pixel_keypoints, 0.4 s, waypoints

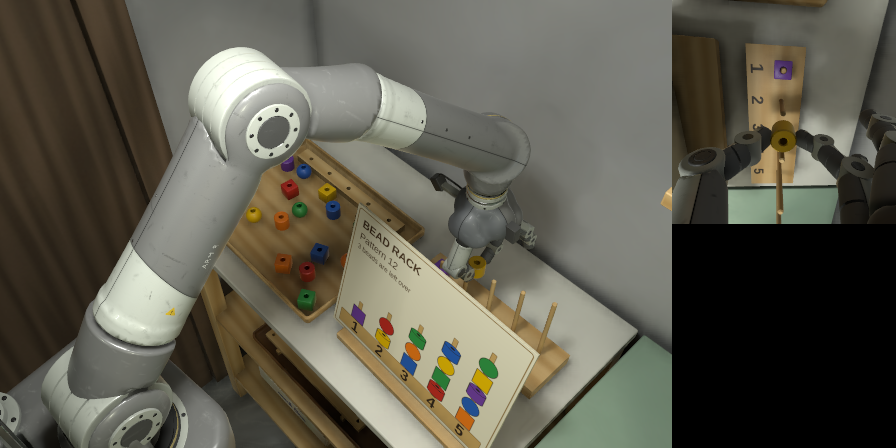R 238 64 1200, 9 61 79, 75 -56 35, 24, tips 0 -25 175, 30 94 176, 0 21 177, -30 96 176. Base. Camera 1116, -5 -64 -77

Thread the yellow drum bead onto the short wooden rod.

R642488505631561507642545502t500509497i500500500m500487496r500500500 B500500500
